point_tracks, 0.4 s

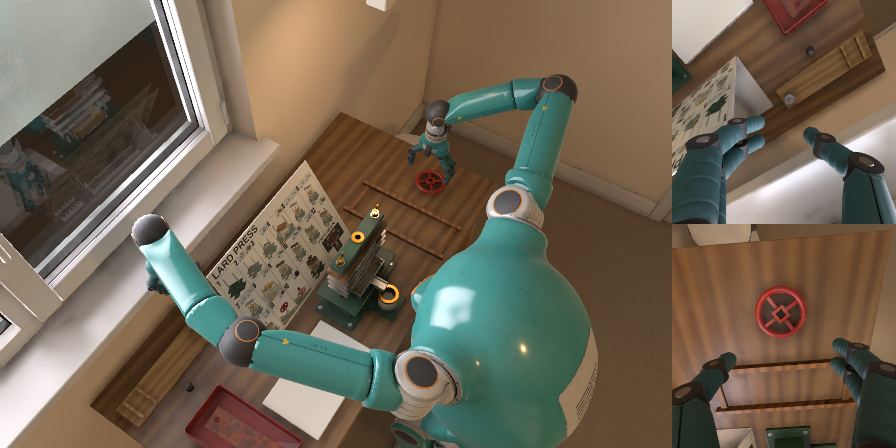R 280 -163 1774, 2 56 83, 83 45 -32, 106, tips 0 -62 146, 12 61 147, -12 61 147. L -364 145 1382, 2 55 84, -94 30 -17, 42, tips 0 30 146, 12 -29 147, -12 -29 147. Base. Camera 1511, -1 -55 -84
0: (433.5, 141.3, 1.675)
1: (410.3, 159.5, 1.794)
2: (447.4, 177.3, 1.754)
3: (0.000, -0.062, 0.146)
4: (0.012, 0.061, 0.147)
5: (-0.012, 0.061, 0.147)
10: (165.1, 259.6, 1.281)
11: (165.5, 289.4, 1.377)
12: (191.7, 281.0, 1.387)
13: (0.000, 0.030, 0.146)
14: (0.012, -0.029, 0.147)
15: (-0.012, -0.029, 0.147)
base: (0.000, 0.000, 0.000)

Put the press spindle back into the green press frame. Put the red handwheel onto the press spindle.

0: (437.1, 146.7, 1.737)
1: (414.3, 163.9, 1.857)
2: (450.6, 180.9, 1.817)
5: (-0.012, 0.060, 0.147)
10: (169.6, 280.4, 1.360)
11: (169.7, 308.7, 1.453)
12: (193.8, 298.0, 1.467)
